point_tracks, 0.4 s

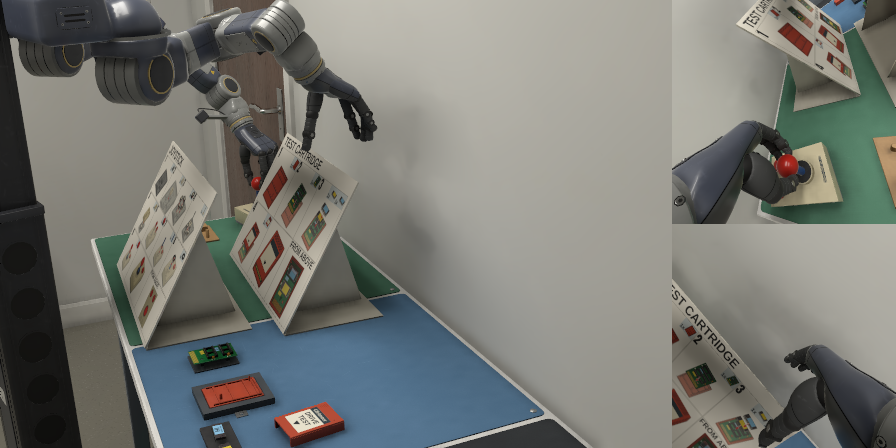R -4 -153 1454, 4 94 33, 80 -23 55, 96, tips 15 -12 123, 21 106 124, 4 106 125, -13 107 122, -28 104 102. L -189 -103 1972, 4 94 33, -78 -18 60, 26, tips 16 -25 124, 24 -66 125, 5 -66 125, -10 -42 56, -22 -42 51. Base. Camera 666, -4 -94 -34
0: (330.1, 70.8, 1.414)
1: (306.1, 143.3, 1.422)
2: (358.0, 132.5, 1.486)
3: (0.015, -0.012, 0.123)
4: (0.021, 0.106, 0.124)
5: (0.004, 0.106, 0.125)
6: (-0.013, 0.107, 0.122)
7: (-0.028, 0.104, 0.102)
10: (253.7, 132.8, 1.932)
11: (250.6, 179.6, 1.986)
12: (264.3, 182.4, 1.958)
13: (0.016, -0.025, 0.124)
14: (0.024, -0.066, 0.125)
15: (0.005, -0.066, 0.125)
16: (-0.010, -0.042, 0.056)
17: (-0.022, -0.042, 0.051)
base: (0.000, 0.000, 0.000)

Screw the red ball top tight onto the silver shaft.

0: (330.1, 70.9, 1.414)
1: (306.2, 143.5, 1.422)
2: (358.1, 132.7, 1.486)
10: (253.8, 133.1, 1.933)
11: (252.9, 180.3, 1.982)
12: (262.0, 182.2, 1.963)
13: (0.014, -0.045, 0.118)
14: (0.023, -0.056, 0.122)
15: (0.006, -0.057, 0.122)
16: (-0.010, -0.043, 0.055)
17: (-0.021, -0.041, 0.052)
